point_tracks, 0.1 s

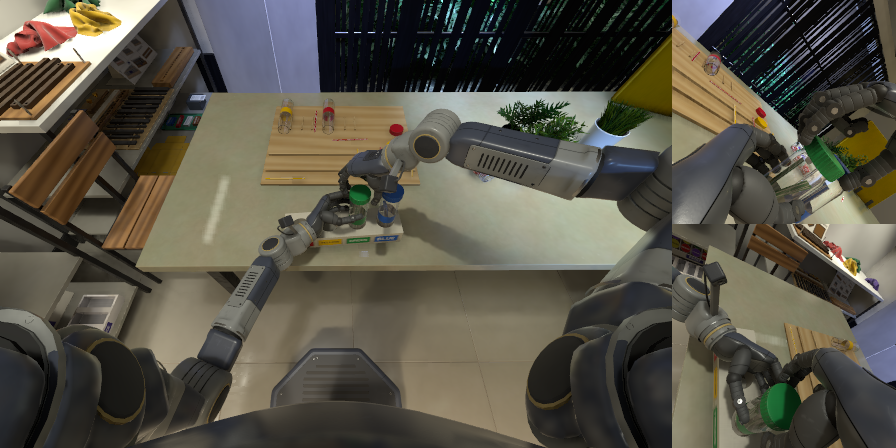R 59 -71 625, 0 54 84, -85 -45 29, 60, tips 15 9 124, 24 84 125, 6 84 125, -10 41 66, -21 39 59. L 55 -44 678, 100 -5 4, 6 86 -50, 41, tips 16 -18 124, 21 -74 126, 5 -74 125, -13 -74 121, -27 -70 109. Base. Head 0 57. Camera 670, 0 -54 -84
0: (363.8, 155.5, 0.524)
1: (374.1, 200.4, 0.613)
2: (345.1, 186.7, 0.636)
3: (0.015, 0.009, 0.124)
4: (0.024, 0.084, 0.125)
5: (0.006, 0.084, 0.125)
6: (-0.010, 0.041, 0.066)
7: (-0.021, 0.039, 0.059)
10: (310.1, 208.4, 0.674)
11: (357.2, 216.2, 0.663)
12: (354.9, 196.9, 0.693)
13: (0.016, -0.018, 0.124)
14: (0.021, -0.074, 0.126)
15: (0.005, -0.074, 0.125)
16: (-0.013, -0.074, 0.121)
17: (-0.027, -0.070, 0.109)
base: (0.000, 0.000, 0.000)
head: (0.000, 0.999)

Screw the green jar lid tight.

0: (363.5, 155.3, 0.525)
1: (375.4, 196.5, 0.620)
2: (343.0, 190.0, 0.631)
5: (0.006, 0.085, 0.125)
7: (-0.022, 0.039, 0.059)
10: (310.2, 208.7, 0.675)
11: (356.8, 214.1, 0.668)
12: (355.1, 199.6, 0.691)
13: (0.014, -0.057, 0.111)
14: (0.021, -0.055, 0.121)
15: (0.005, -0.062, 0.122)
16: (-0.012, -0.069, 0.120)
17: (-0.028, -0.069, 0.109)
head: (-0.001, 0.997)
